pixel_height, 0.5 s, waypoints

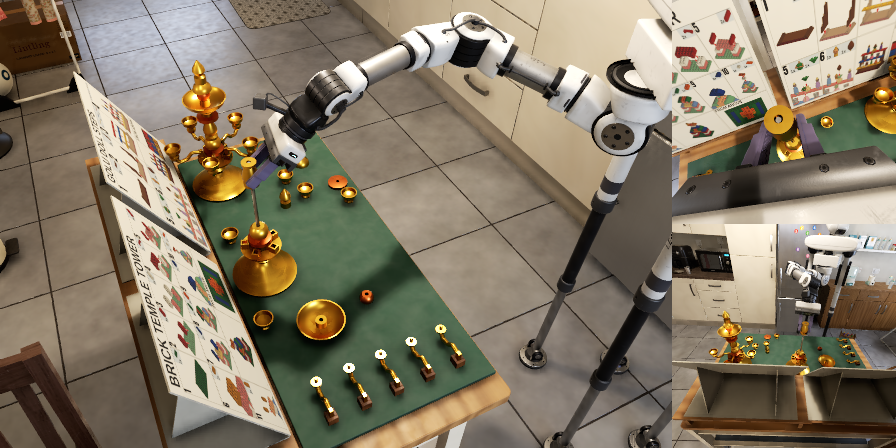R -174 751 887, -68 70 -19, -28 0 96, 34. Base. Camera 1058, -1 71 71, 100 1 0

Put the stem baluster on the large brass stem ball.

R256211208500500500466 B500500500
